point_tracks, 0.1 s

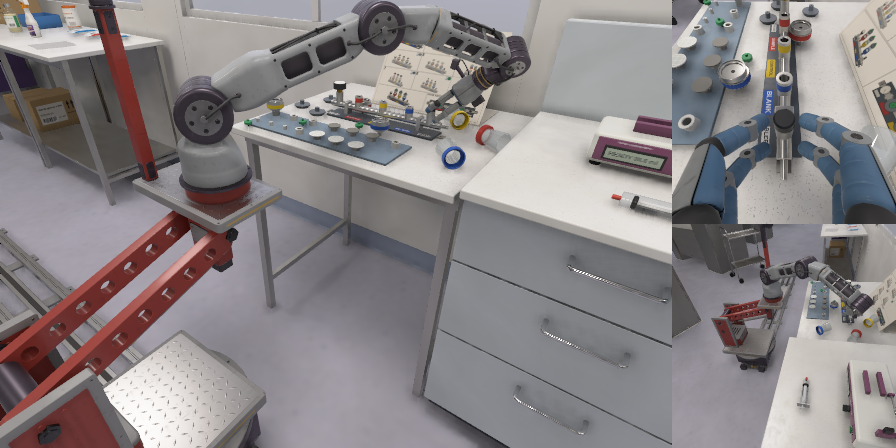R 302 -336 1202, -58 34 74, 58 -47 67, 32, tips 19 -24 146, 18 25 146, -18 24 147, -18 -24 146. Base. Camera 1316, 0 -83 -55
0: (468.8, 87.2, 1.113)
1: (432.2, 113.5, 1.185)
2: (439.4, 108.7, 1.219)
3: (0.019, -0.024, 0.146)
4: (0.018, 0.025, 0.146)
5: (-0.018, 0.024, 0.147)
6: (-0.018, -0.024, 0.146)
base: (0.000, 0.000, 0.000)

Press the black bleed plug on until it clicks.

0: (469.5, 81.7, 1.102)
1: (432.6, 108.6, 1.174)
2: (439.7, 103.9, 1.208)
4: (0.018, 0.023, 0.146)
5: (-0.018, 0.025, 0.147)
